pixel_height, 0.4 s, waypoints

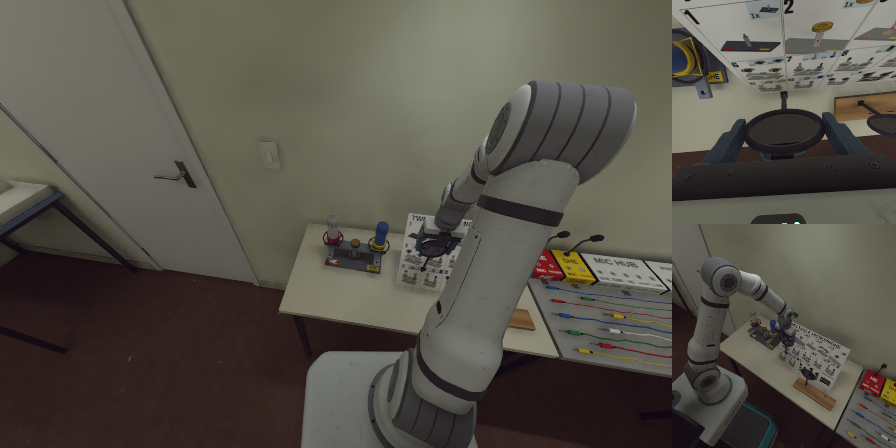R 326 613 472, 0 100 0, 98 0 -18, 89. Base. Camera 849, 0 72 69, 100 0 0

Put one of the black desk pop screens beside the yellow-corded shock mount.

R399240242500501500495 B500500500
